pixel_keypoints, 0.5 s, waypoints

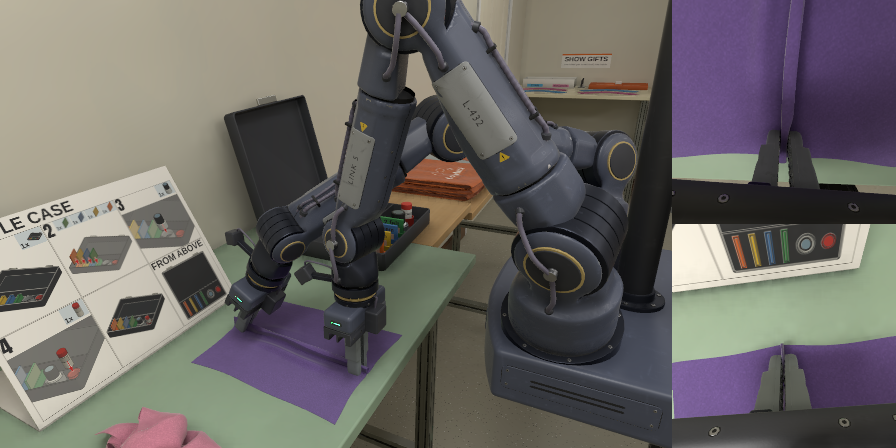R -168 181 909, -38 73 57, 53 -33 78, 2. L 34 222 792, 4 93 37, 53 -33 78, 8. Base. Camera 514, -4 -93 -37

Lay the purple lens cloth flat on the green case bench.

R426566493402639491412628495 L517588488523682487516695492 B500500500
